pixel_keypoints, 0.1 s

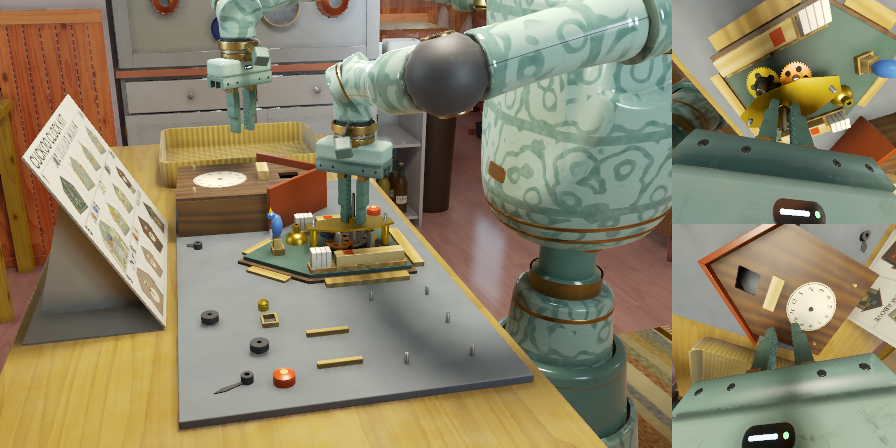R -171 -181 1291, 0 93 36, -69 27 -68, 21. L 28 -15 1127, 0 93 36, -90 -15 40, 16. Base. Camera 475, -1 -93 -36

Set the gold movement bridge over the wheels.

R403252500 L517376501511483498522486503 B500500500
